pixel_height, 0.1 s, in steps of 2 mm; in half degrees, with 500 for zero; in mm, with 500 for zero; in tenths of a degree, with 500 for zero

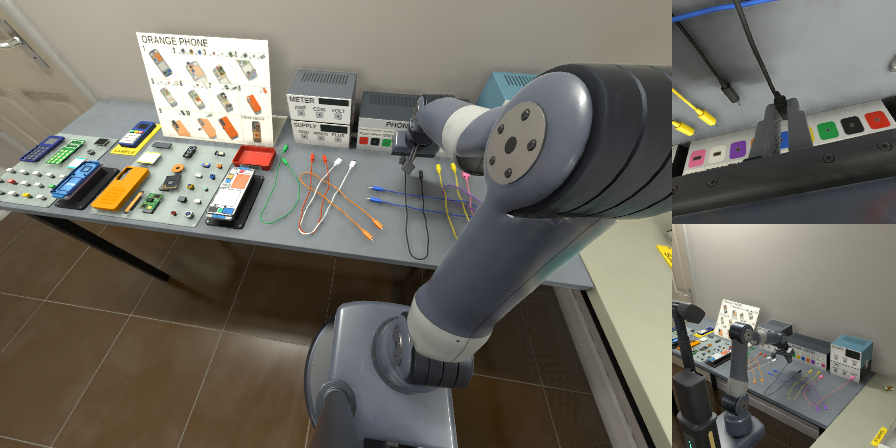R 207 464 524, 4 91 42, -99 0 10, 10. Base. Camera 1355, 0 84 54, 100 0 0

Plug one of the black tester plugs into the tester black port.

R391151451500502500490 B500500500
